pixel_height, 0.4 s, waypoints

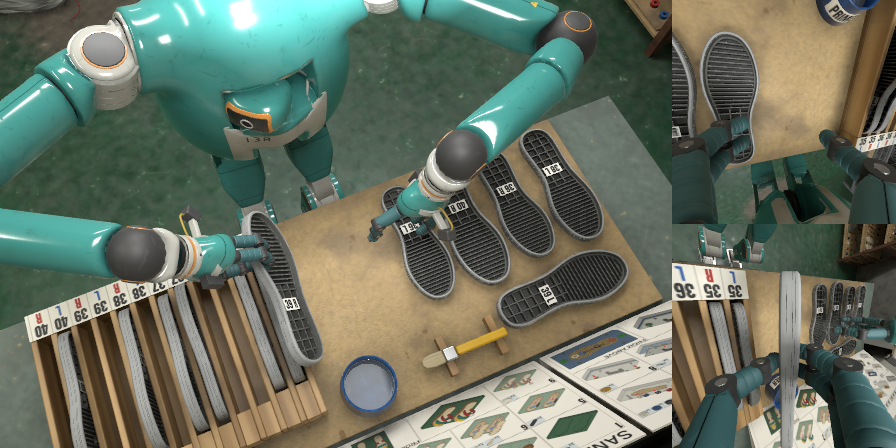R -144 895 299, 52 83 23, 76 -56 32, 5, tips 0 -10 144, 12 12 145, -12 11 146. L 89 970 383, -32 94 -11, -87 -33 -36, 76, tips 0 48 145, 12 -46 146, -12 -46 146. Base. Camera 1118, -2 93 38, 100 2 0

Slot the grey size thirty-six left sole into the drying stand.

R160305231488499534495t500521488i500484493m500484492 L418219089514500464499t500500500i500499500m500500500 B500500500
